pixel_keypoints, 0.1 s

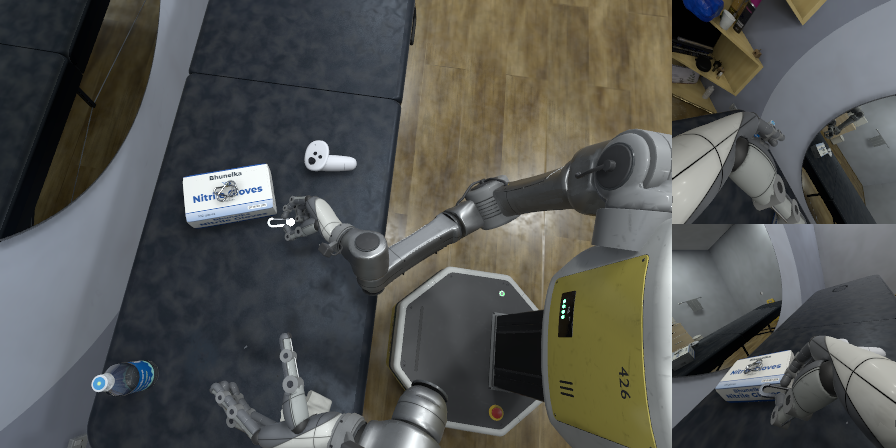R -118 -5 948, -82 21 54, -7 -96 26, 4, tips 17 36 123, 19 63 125, 7 48 73, -11 45 65. L -117 201 581, -52 -75 40, 76 -63 -18, 104, tips 9 10 133, 25 -112 135, 7 -113 135, -11 -113 131. Camera 1724, -1 -26 -96

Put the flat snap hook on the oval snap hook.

R467457500427480502427470500t501504499i501495498m500500500r500500500 L457835500448674500385748500
